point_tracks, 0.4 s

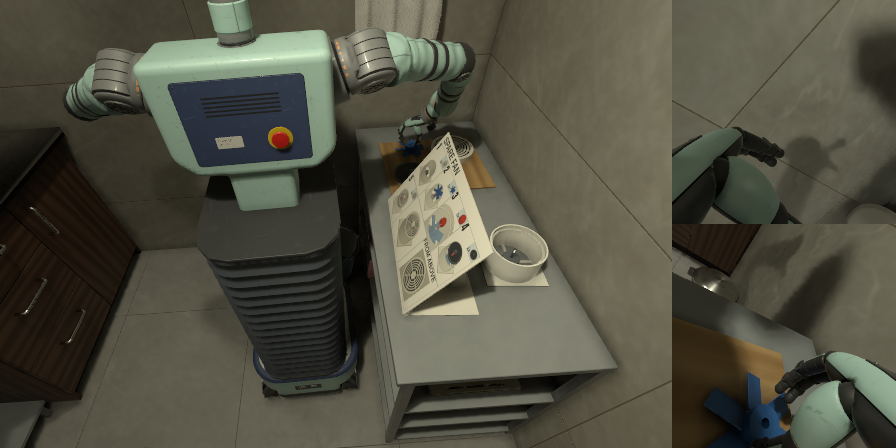R 279 -316 1298, 4 67 74, -82 -40 41, 45, tips 13 10 104, 20 69 106, 5 68 105. L -373 -391 1107, 4 67 74, 9 74 -67, 81, tips 13 10 103, 18 -89 104, 3 -89 105. Base. Camera 817, -4 -67 -74
0: (412.4, 110.9, 1.209)
1: (416.4, 142.4, 1.284)
2: (400.8, 137.2, 1.311)
3: (0.013, 0.010, 0.104)
4: (0.020, 0.069, 0.106)
5: (0.005, 0.068, 0.105)
10: (208.0, 64.6, 1.018)
11: (217.6, 110.2, 1.073)
12: (221.9, 94.7, 1.141)
13: (0.013, 0.010, 0.103)
14: (0.018, -0.089, 0.104)
15: (0.003, -0.089, 0.105)
base: (0.000, 0.000, 0.000)

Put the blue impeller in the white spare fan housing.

0: (412.5, 114.6, 1.218)
1: (415.3, 145.3, 1.296)
2: (402.1, 140.9, 1.319)
3: (0.013, 0.020, 0.103)
4: (0.020, 0.063, 0.105)
5: (0.005, 0.063, 0.105)
10: (208.1, 64.6, 1.018)
11: (217.6, 110.2, 1.073)
12: (221.9, 94.7, 1.141)
base: (0.000, 0.000, 0.001)
